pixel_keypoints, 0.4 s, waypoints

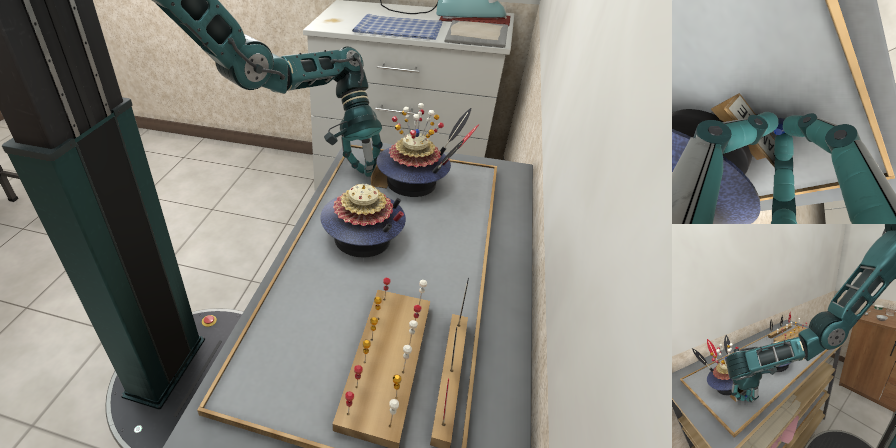R 73 -137 1195, 16 80 58, -21 -55 81, 8, tips 0 -16 153, 7 4 152, -12 7 152. Base. Camera 675, -1 -78 -63

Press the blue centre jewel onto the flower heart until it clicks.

R516346503525417506523411500t500504498i497498498m505497498 B500500500
